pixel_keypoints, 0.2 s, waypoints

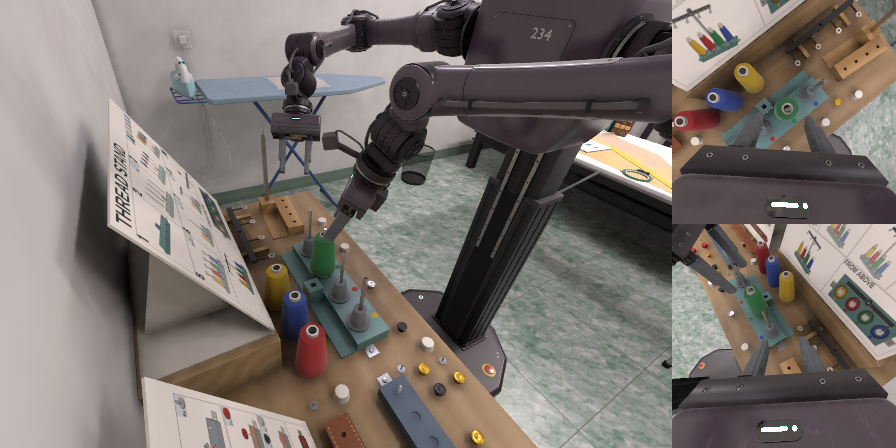R -95 -127 734, -4 100 -9, -100 -4 -6, 43. L 0 -1 618, -46 65 61, 25 -56 79, 59. Base. Camera 539, 7 -80 -60

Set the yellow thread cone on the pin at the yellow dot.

R460340500 L519421462494478467485515462 B500500500
